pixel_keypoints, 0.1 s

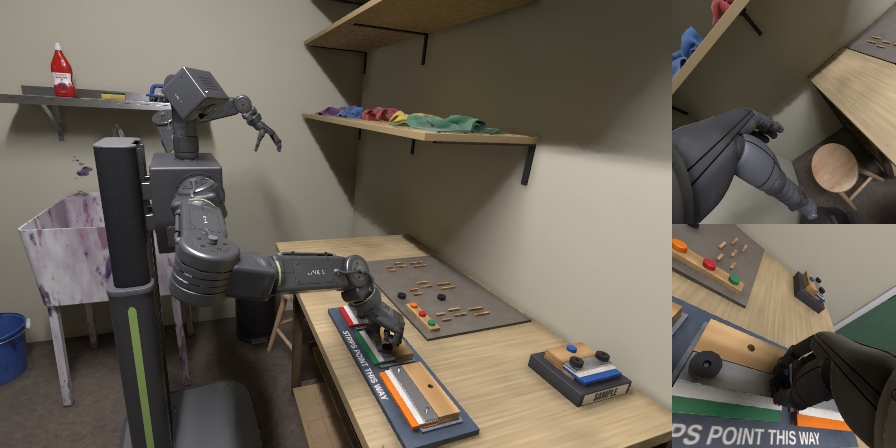R 113 272 803, -5 95 31, 100 7 -5, 6, tips 4 26 105, 21 51 105, 5 38 58, -8 35 52, -18 34 47. L -287 -314 1506, -6 95 31, -92 7 -39, 81, tips 13 10 103, 18 -89 104, 3 -90 105, -11 -90 102, -24 -88 86. Base. Camera 559, 6 -95 -31

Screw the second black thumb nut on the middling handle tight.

R554608499545678499554679500t511514495i495490496m500500500r500500500l500500500 L431343500 B500500500
